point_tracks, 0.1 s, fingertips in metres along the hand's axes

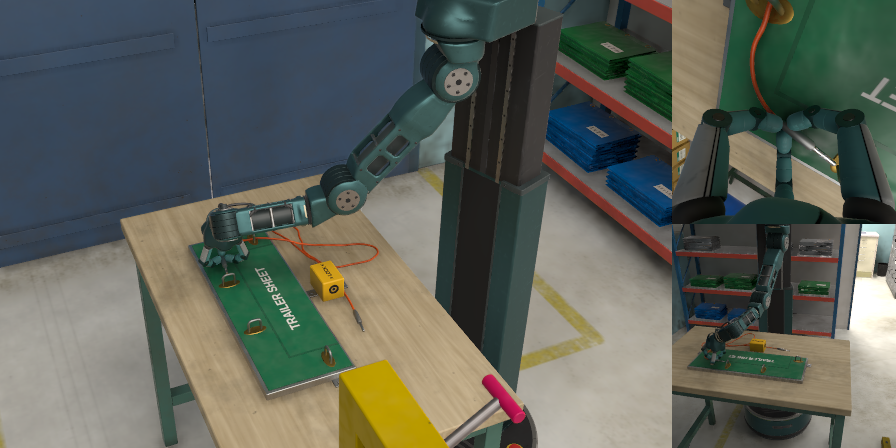R -274 84 2198, -8 60 80, 25 79 -56, 8, tips 0 -11 134, 11 7 136, -12 7 136. Base. Camera 2148, 0 -83 -56
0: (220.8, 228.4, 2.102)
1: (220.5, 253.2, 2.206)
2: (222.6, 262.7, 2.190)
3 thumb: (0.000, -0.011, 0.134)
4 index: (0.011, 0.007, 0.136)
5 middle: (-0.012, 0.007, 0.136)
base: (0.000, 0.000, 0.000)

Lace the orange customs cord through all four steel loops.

0: (221.2, 229.4, 2.103)
1: (220.9, 255.5, 2.204)
2: (222.4, 262.3, 2.193)
3 thumb: (0.000, -0.007, 0.131)
4 index: (0.002, 0.001, 0.130)
5 middle: (-0.002, 0.001, 0.130)
